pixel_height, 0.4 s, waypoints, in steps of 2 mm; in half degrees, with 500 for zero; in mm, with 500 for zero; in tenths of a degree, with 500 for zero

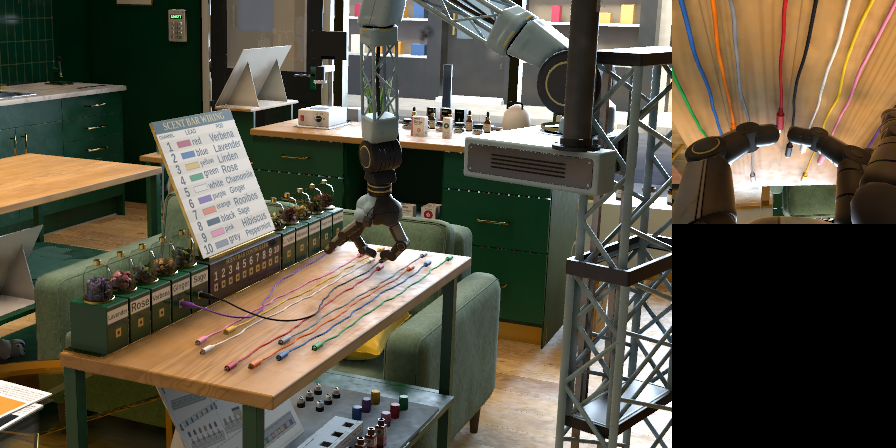R 117 655 2527, 1 98 20, -92 -7 39, 9, tips 0 -18 157, 30 123 158, 0 14 158, -30 119 162. Base. Camera 1569, 0 22 98, 100 -2 0

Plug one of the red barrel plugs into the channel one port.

R378269441500500500502t500499501i500502499m500502502r500504497 B500500500
